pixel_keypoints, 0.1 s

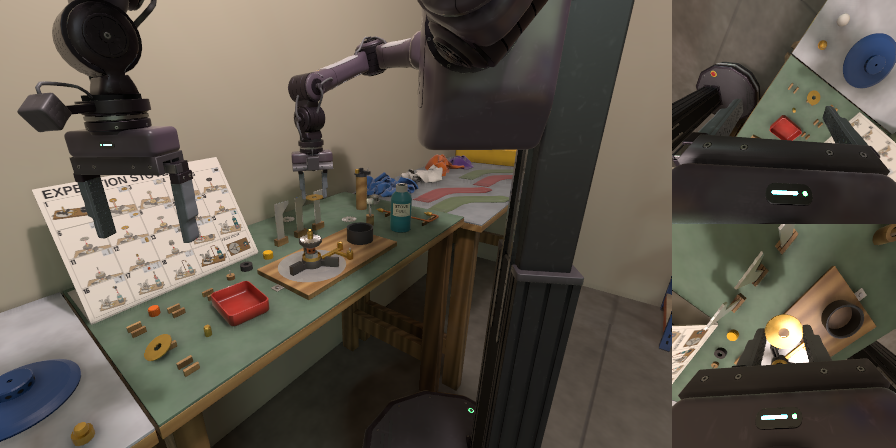R -63 -87 992, 4 93 37, 99 -8 12, 49. L -236 6 427, 4 93 36, -98 -4 20, 110. Base. Camera 434, -4 -93 -36

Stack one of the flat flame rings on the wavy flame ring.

R473399447464466449486463448 L285359499267504500357510500 B500500500
